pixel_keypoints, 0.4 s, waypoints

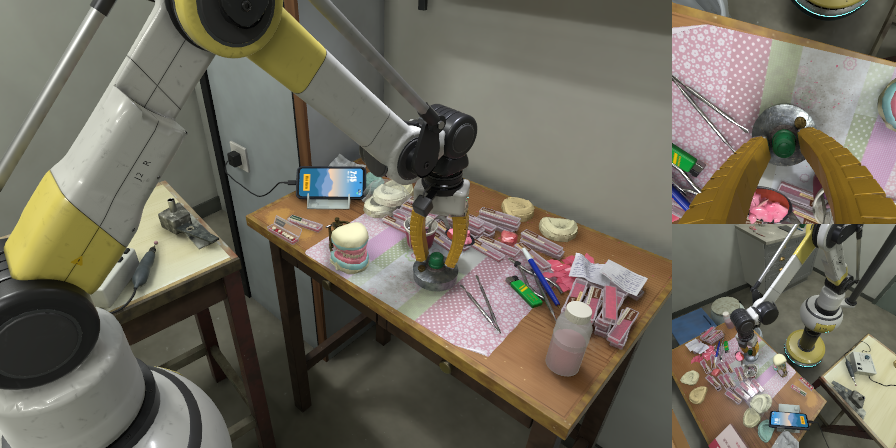R 188 66 940, 6 82 57, -93 -17 33, 34. Camera 649, -5 -82 -57

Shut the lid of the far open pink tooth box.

R604448480612535482587528480
